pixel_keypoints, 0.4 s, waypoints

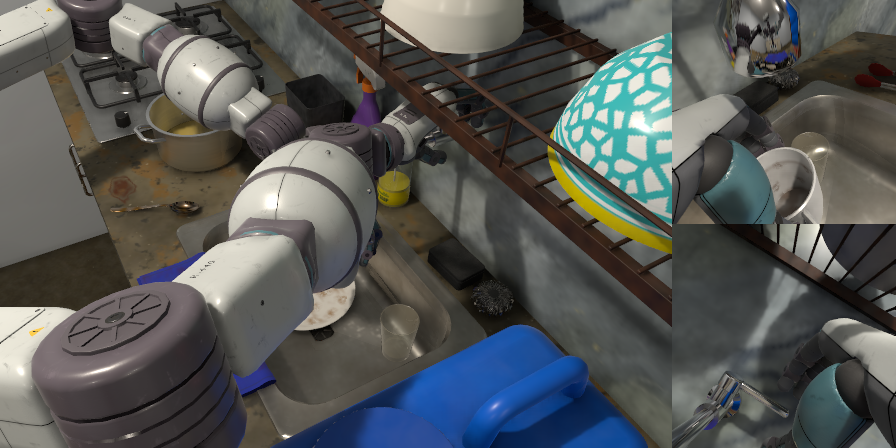R 184 -139 956, 56 22 80, 57 -80 -18, 55, tips 22 21 153, 30 95 155, 6 97 155. L 6 57 1133, -1 94 34, -100 -2 2, 73, tips 21 -10 153, 30 -103 155, 6 -103 154. Camera 1017, 1 -72 -69

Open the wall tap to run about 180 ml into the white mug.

R584324506608384503628343506t501518497i500485497m500491498 L503452498481542499523544499t503475498i500517499m500509499
